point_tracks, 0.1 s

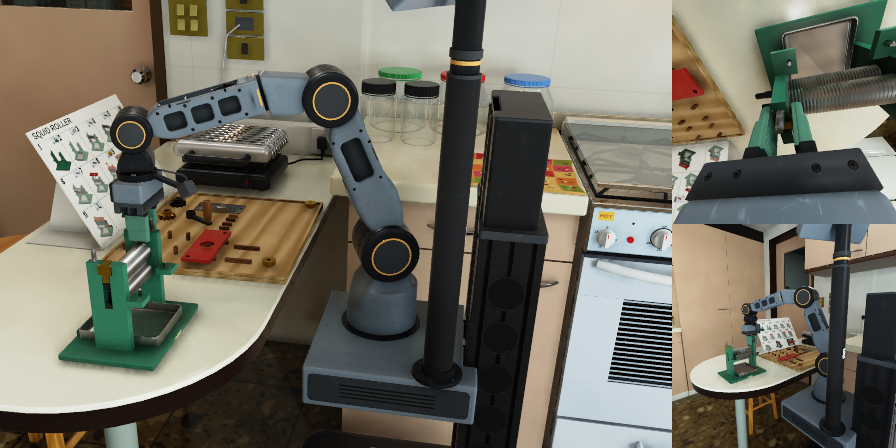R -349 13 1276, -2 92 38, -16 37 -91, 21. Base. Camera 1436, 2 -93 -38
0: (135.6, 166.6, 1.230)
1: (146.1, 225.8, 1.294)
2: (136.8, 234.4, 1.257)
base: (0.000, 0.000, 0.000)

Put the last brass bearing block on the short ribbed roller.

0: (135.6, 166.6, 1.230)
1: (147.6, 224.4, 1.300)
2: (135.2, 235.9, 1.251)
